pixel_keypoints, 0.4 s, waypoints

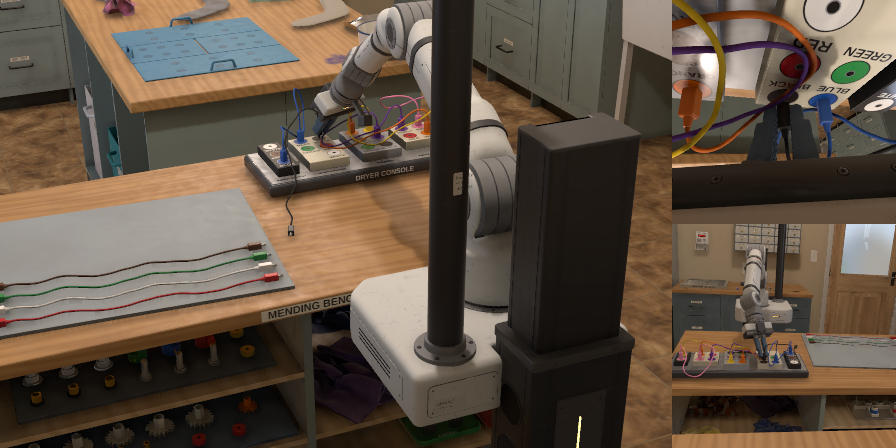R -34 -219 2396, -40 51 76, -75 30 -59, 11. Base. Camera 937, -2 -90 -44

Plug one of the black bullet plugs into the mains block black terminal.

R505320504487365502481368505
